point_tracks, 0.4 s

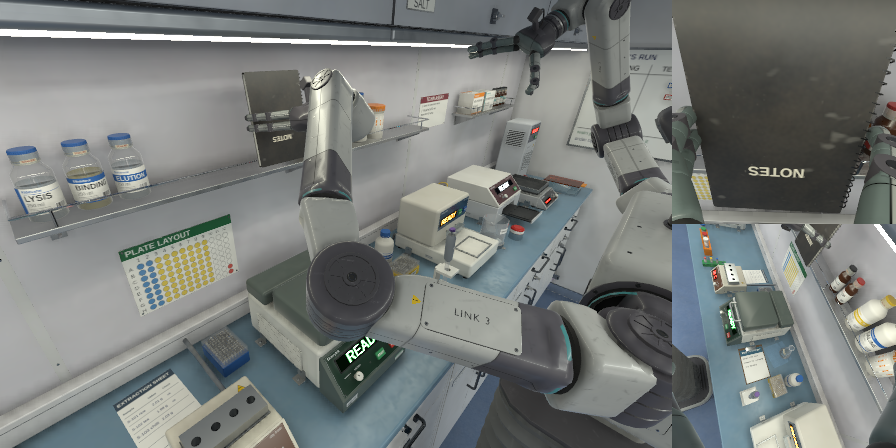R 393 -372 819, -76 61 21, -43 -72 54, 126, tips 0 -101 126, 12 102 129, -12 102 129. L -135 -256 802, -70 -20 68, 71 -33 63, 126, tips 0 86 139, 12 -84 141, -12 -84 141. Camera 811, 1 -88 -47
0: (536.5, 37.8, 0.794)
1: (514.5, 87.8, 0.779)
2: (474.0, 59.6, 0.858)
3: (0.000, -0.101, 0.126)
4: (0.012, 0.102, 0.129)
5: (-0.012, 0.102, 0.129)
10: (311.7, 116.8, 0.720)
11: (302.5, 114.0, 0.848)
12: (253.5, 121.6, 0.756)
13: (0.000, 0.086, 0.139)
14: (0.012, -0.084, 0.141)
15: (-0.012, -0.084, 0.141)

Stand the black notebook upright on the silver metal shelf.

0: (536.7, 37.7, 0.793)
1: (514.7, 87.7, 0.779)
2: (474.1, 59.4, 0.858)
3: (0.000, -0.102, 0.125)
4: (0.012, 0.102, 0.128)
5: (-0.012, 0.102, 0.128)
10: (299.4, 110.9, 0.746)
11: (292.0, 108.9, 0.873)
12: (243.5, 115.6, 0.781)
13: (0.000, 0.069, 0.146)
14: (0.012, -0.071, 0.146)
15: (-0.012, -0.071, 0.146)
